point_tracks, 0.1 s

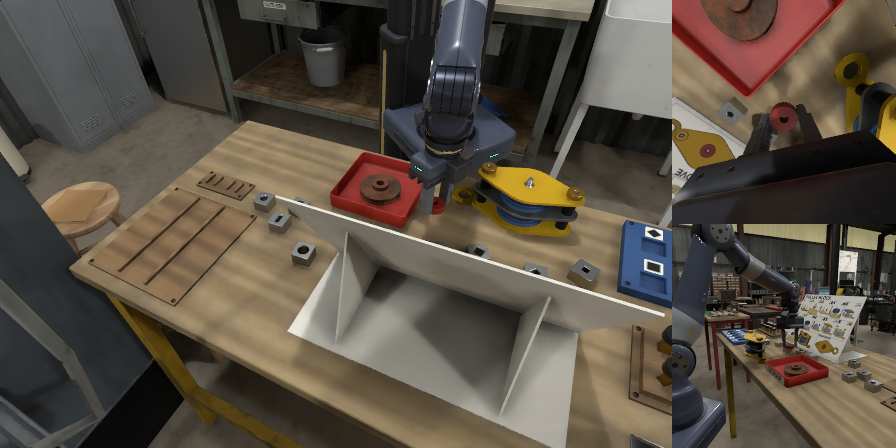R 188 -41 792, 5 71 70, 81 -44 39, 37. Camera 607, -6 -71 -70
0: (442.6, 148.3, 0.708)
1: (423.5, 207.8, 0.781)
2: (445.0, 195.1, 0.803)

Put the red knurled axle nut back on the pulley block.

0: (449.0, 142.5, 0.701)
1: (436.8, 199.2, 0.780)
2: (443.3, 194.1, 0.789)
